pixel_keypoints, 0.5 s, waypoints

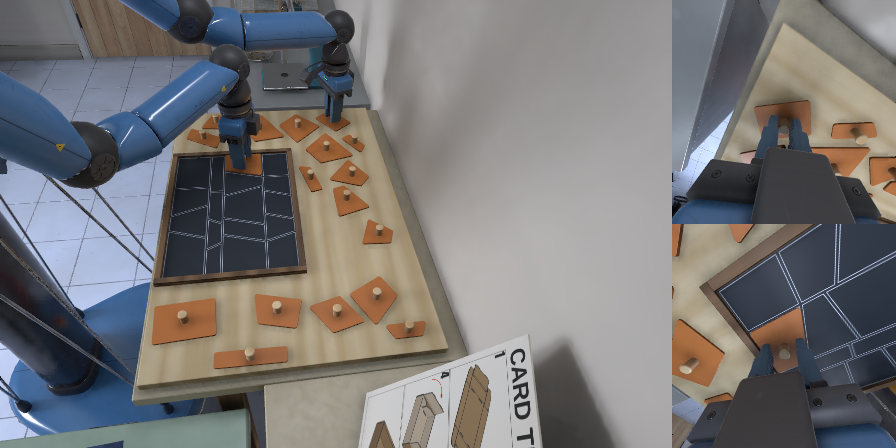R -214 -152 979, -6 67 74, -16 73 -67, 35. L -8 -287 1123, -6 67 74, 47 68 -57, 19. Base. Camera 682, 6 -67 -74

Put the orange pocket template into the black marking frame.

R400328494409387492402406497 L498267493498334499494328489 B500500500
